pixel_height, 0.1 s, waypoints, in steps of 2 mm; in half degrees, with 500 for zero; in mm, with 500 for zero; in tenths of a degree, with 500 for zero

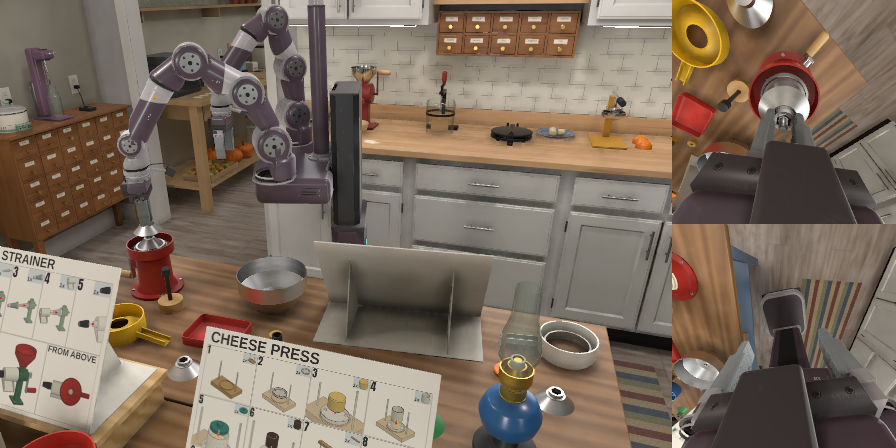R -383 481 1721, 0 100 0, 9 0 100, 94. L -554 582 1372, 2 100 0, -18 1 98, 27. Base. Camera 1588, -1 40 91, 100 1 0

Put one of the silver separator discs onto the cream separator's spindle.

R224150554500500500500 L145220499500500500473 B500500500
